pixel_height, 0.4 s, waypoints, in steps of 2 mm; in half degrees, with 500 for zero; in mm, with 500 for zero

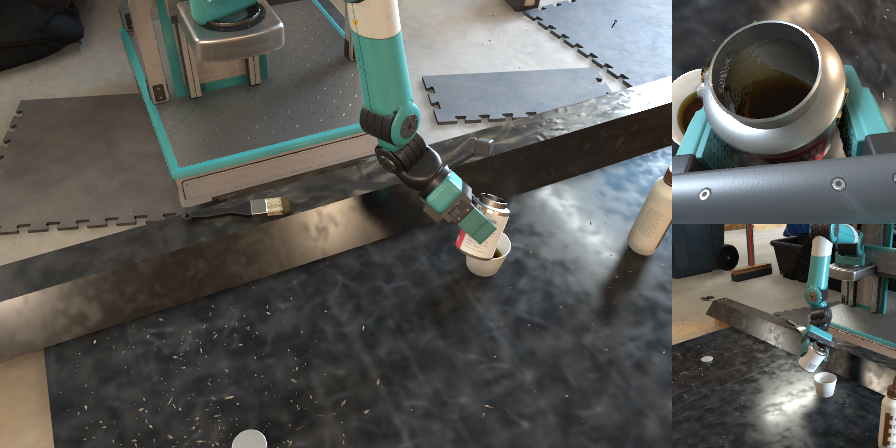R 245 738 708, 74 48 -48, -21 -51 -83, 64. Camera 957, 0 72 69, 100 0 0

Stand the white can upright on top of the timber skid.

R457202110548492473486
